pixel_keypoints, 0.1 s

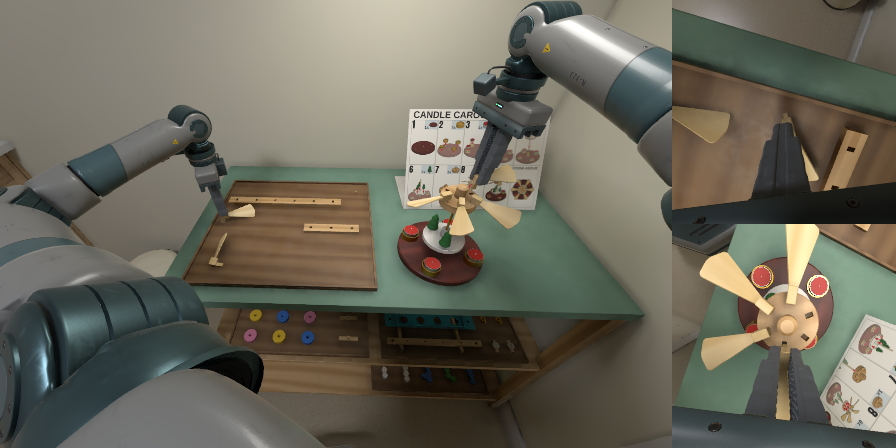R 311 -103 587, 0 73 69, -25 -67 70, 11. L -329 -37 791, 0 73 69, -38 -64 67, 0. Base. Head 40 43. Camera 568, 0 -73 -68

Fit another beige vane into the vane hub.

R664346502644432509639424496 L372420487384465505386484470 B500500500
